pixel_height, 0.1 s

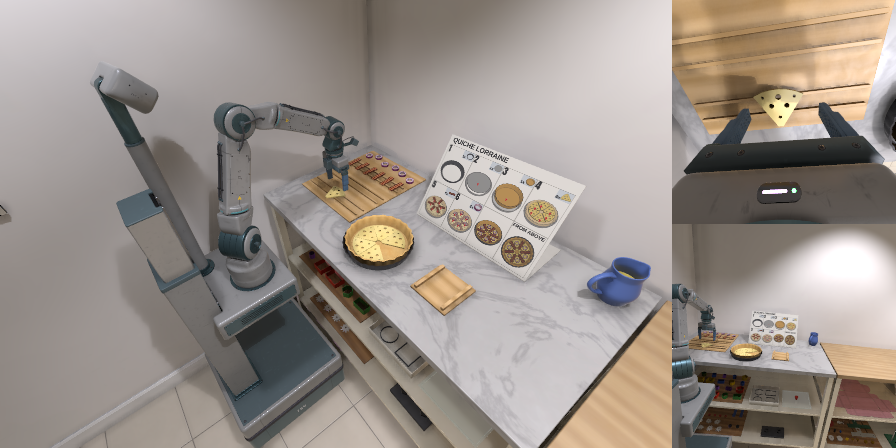R -69 747 1115, -1 100 -1, 55 0 -83, 99. Base. Camera 820, -7 65 75, 99 10 0

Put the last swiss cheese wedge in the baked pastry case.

R336180072501502499500 B500500500
